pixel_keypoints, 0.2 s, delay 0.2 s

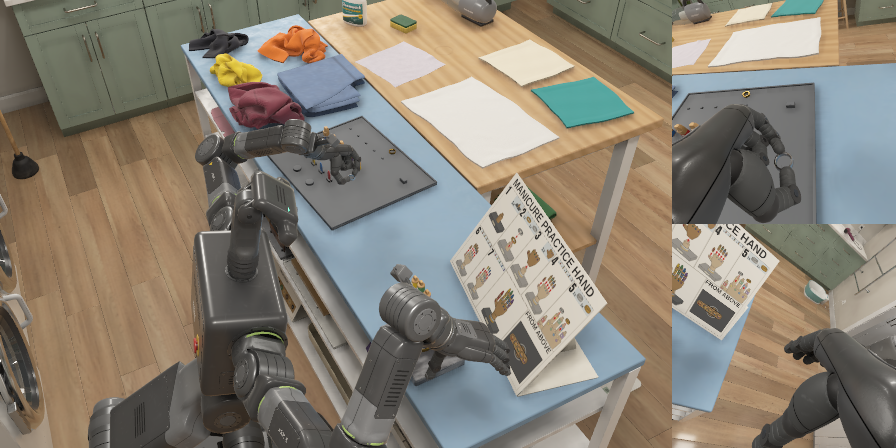R 218 240 1157, 6 73 68, 97 -20 13, 96, tips 15 -12 123, 21 106 124, 4 106 125, -13 107 122, -28 104 102. L 43 -121 1850, 37 81 44, -58 58 -57, 8, tips 18 -30 106, 18 -62 108, 6 -45 63, -10 -42 56, -22 -42 51. Base. Camera 1296, -5 -73 -68

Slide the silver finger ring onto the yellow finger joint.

R631642500 L512395449524459451529453448t500497498i501507497m500500500r500500500l500500500 B500500500
